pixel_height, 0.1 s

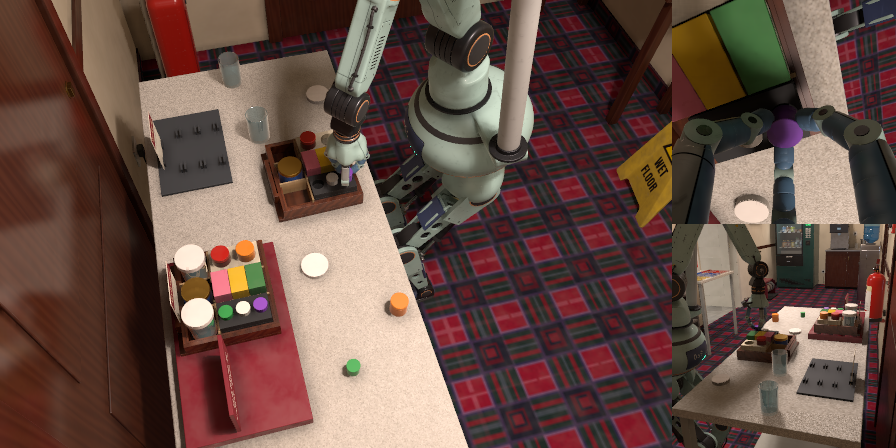R 21 1172 928, 1 100 8, 83 4 -56, 22, tips 0 -18 146, 17 9 146, -17 10 146. Base. Camera 1260, 0 83 55, 100 0 0

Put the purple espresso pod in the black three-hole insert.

R345171082492500501485t500509496i489494494m510494495 B500500500
